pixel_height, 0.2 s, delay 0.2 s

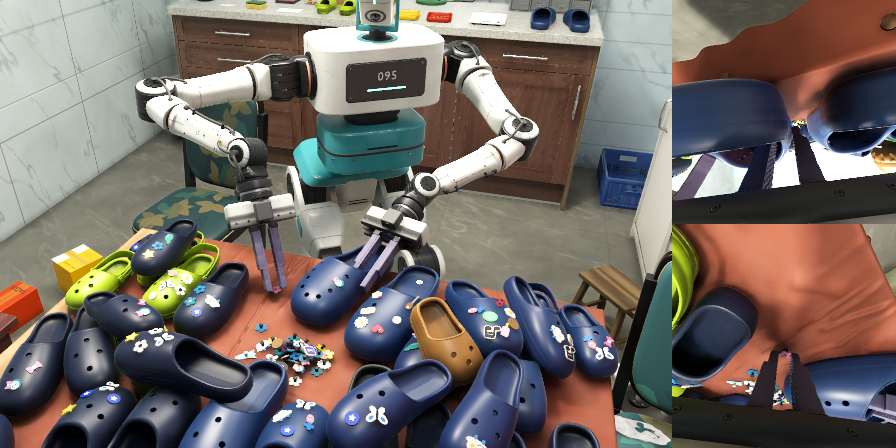R -119 706 936, 21 83 -52, 93 0 36, 18. L 42 694 926, -54 36 -76, 82 0 -58, 24. Camera 732, 0 52 85, 100 0 0

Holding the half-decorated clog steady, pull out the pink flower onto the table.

R274283026500500500513 L357281038
